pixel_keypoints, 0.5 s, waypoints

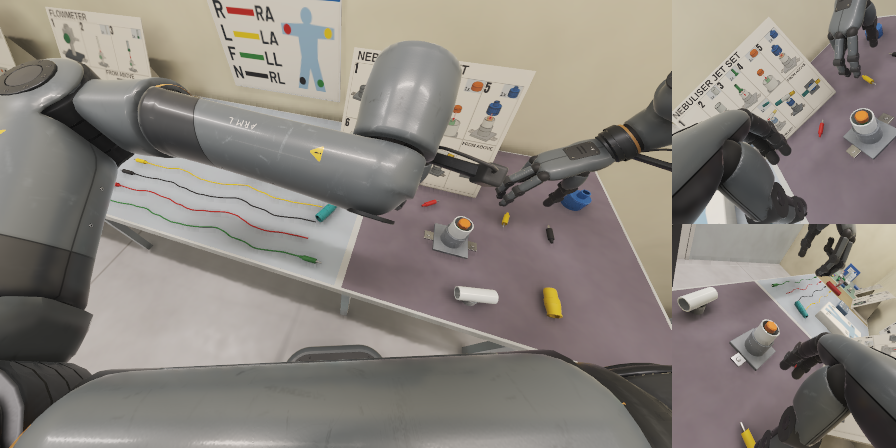R 419 -55 492, -3 56 83, -100 -10 2, 83, tips 17 -3 124, 28 96 125, 6 96 125, -13 40 67. L 123 -62 396, 0 55 83, -48 73 -48, 50, tips 17 -13 124, 27 -80 125, 6 -80 125, -13 -40 66. Base. Camera 482, 0 -57 -82

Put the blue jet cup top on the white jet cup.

R799381626768457574722432626t500500500i500500500m500500500r500500500 L591354501562469497574427504t500500500i500500500r500500499 B500500500
